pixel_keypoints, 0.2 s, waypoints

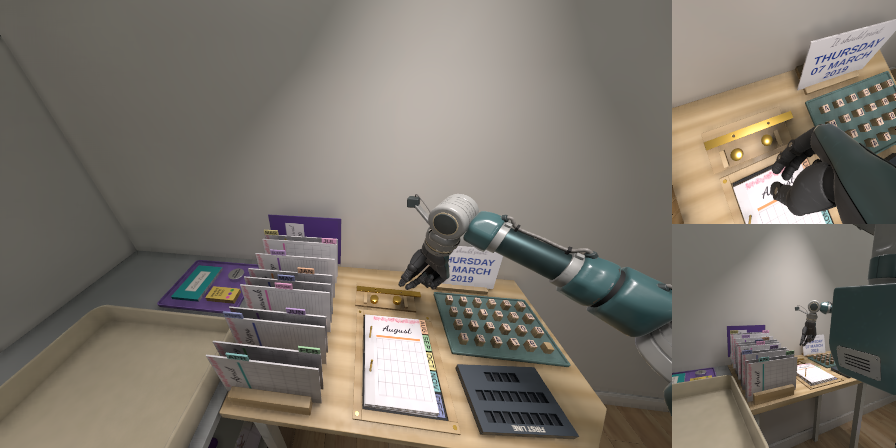R 178 149 572, -58 75 31, 69 25 68, 7, tips 15 36 125, 24 58 126, 6 59 125, -10 40 66, -22 39 60. Base. Camera 582, 0 -84 -55

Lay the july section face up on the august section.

R581504491551564492558561507t500500500i500500500m500499500r500500500l500500500 B500501499
